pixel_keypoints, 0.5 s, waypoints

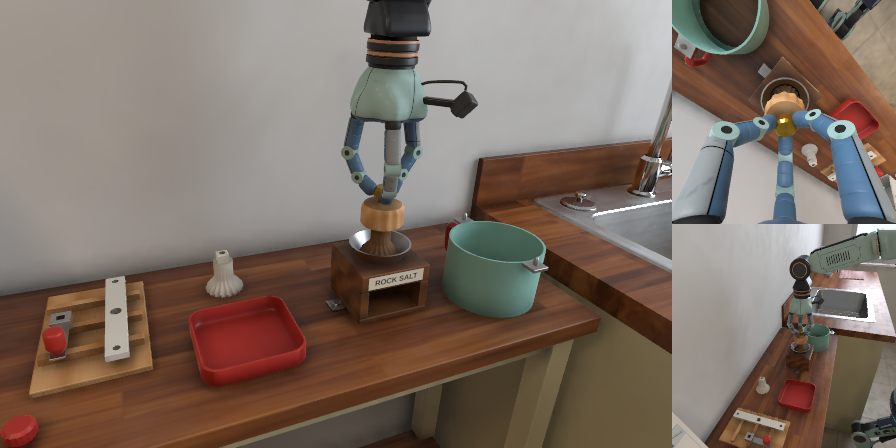R 59 -48 615, -3 91 42, -83 21 -52, 19, tips 0 -18 146, 19 8 147, -11 8 145. Base. Camera 381, 3 -91 -42

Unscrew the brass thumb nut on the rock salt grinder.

R555300496545438495549448493t499519490i475479482m519494488 B500500500
